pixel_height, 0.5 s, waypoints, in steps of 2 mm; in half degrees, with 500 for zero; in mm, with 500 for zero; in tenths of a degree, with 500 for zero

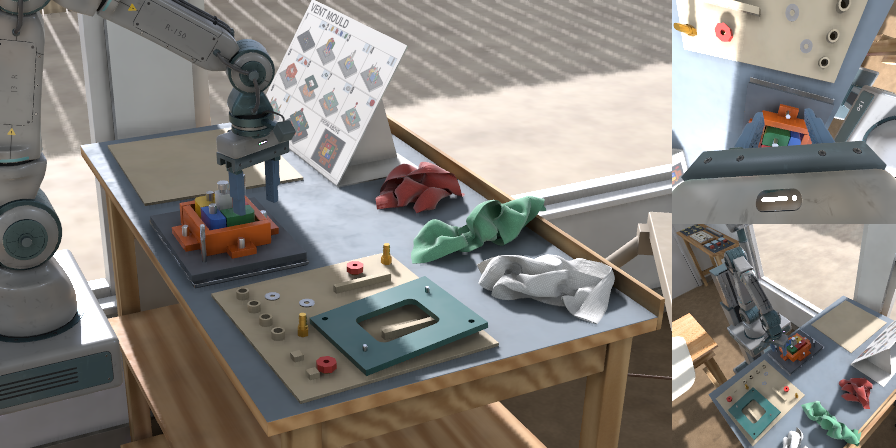R -130 697 1562, 1 100 1, -72 2 -70, 58. Base. Camera 1674, 0 43 90, 100 0 0

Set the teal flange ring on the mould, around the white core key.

R311229481499430496500 B500500500
